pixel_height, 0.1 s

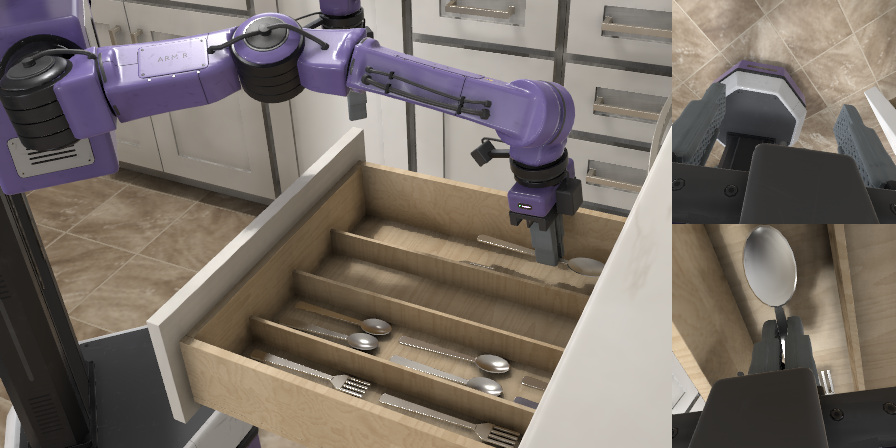R 225 675 873, 15 99 0, -58 9 -81, 8. L -31 615 1246, 0 100 0, 27 0 -96, 94. Camera 728, -5 57 82, 100 8 0

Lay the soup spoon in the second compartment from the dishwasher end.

R550234080500500500492 L348098113
